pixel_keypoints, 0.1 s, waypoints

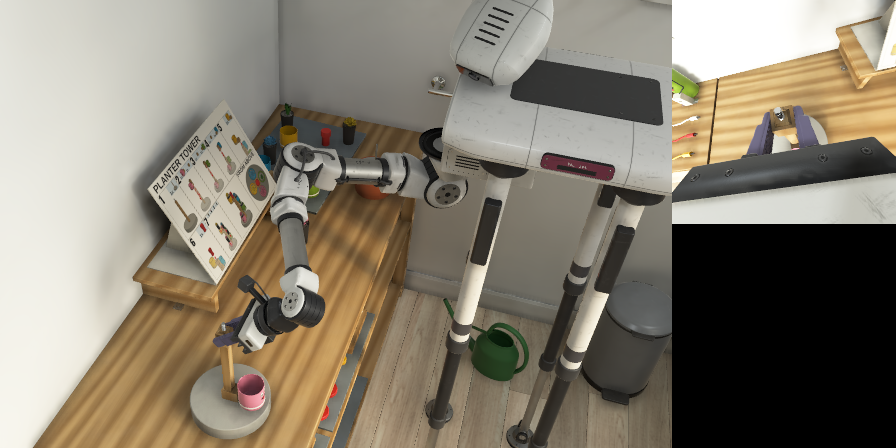R -230 227 1472, -76 32 57, 29 -62 73, 28. Base. Camera 2164, 4 -75 -66

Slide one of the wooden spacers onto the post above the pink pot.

R429663520387688526391678512 B500500500
